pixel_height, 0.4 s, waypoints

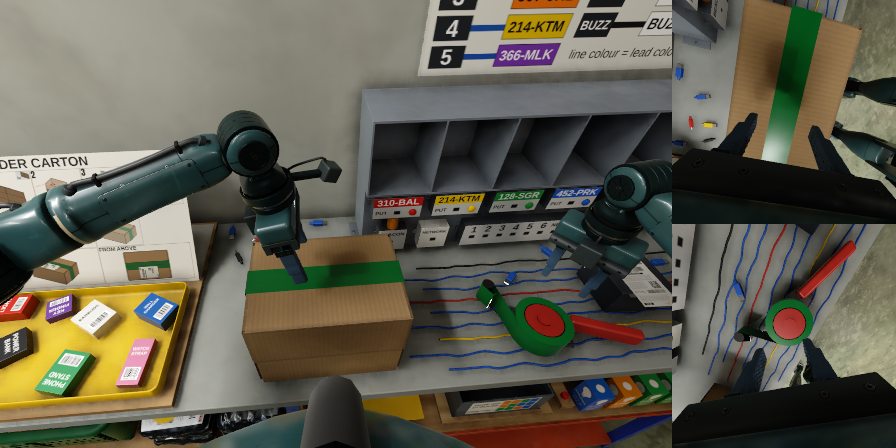R 410 480 355, 0 100 -1, 68 -1 -73, 52. L -59 405 345, 21 98 2, 8 0 -100, 72. Base. Head 0 44. Camera 656, 0 70 72, 100 0 0

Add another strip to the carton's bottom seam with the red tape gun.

R597285161501571499500 L298255251 B500500500
